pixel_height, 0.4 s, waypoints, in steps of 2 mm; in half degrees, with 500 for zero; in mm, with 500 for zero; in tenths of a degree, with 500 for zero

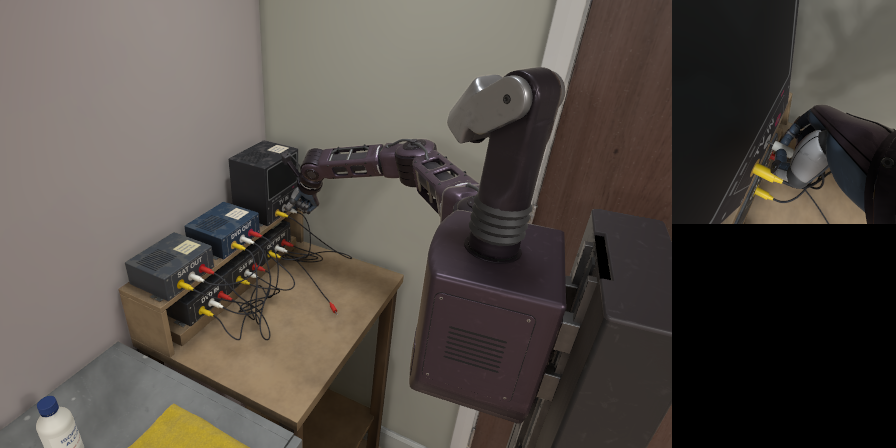R -108 659 1156, -60 80 -9, 42 41 81, 1, tips 15 29 90, 15 48 92, 6 38 52, -8 36 47, -18 35 43. Base. Camera 1619, 1 51 86, 100 -3 0

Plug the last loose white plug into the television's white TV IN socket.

R287210480500502499499t504521485i505479483m500500501r500499501l500500500 B500500501
